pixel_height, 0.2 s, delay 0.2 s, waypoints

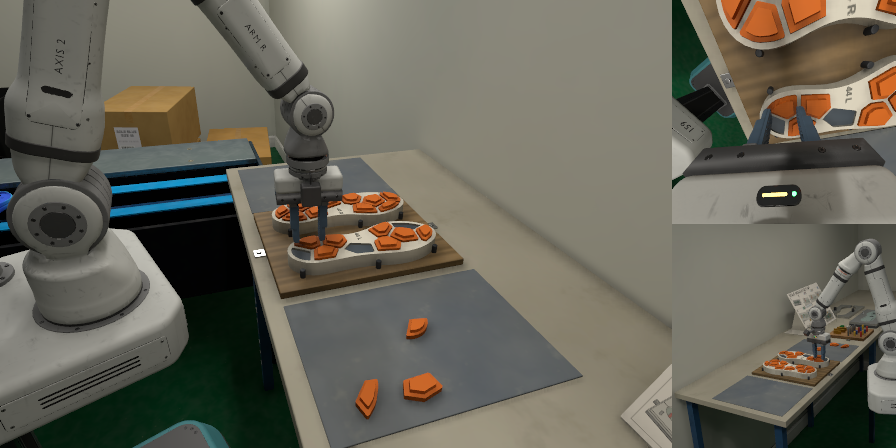R -42 405 671, 0 100 0, 98 0 19, 35. Base. Camera 456, 1 50 87, 100 -2 0

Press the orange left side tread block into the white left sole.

R325262065500523501492 B500500500
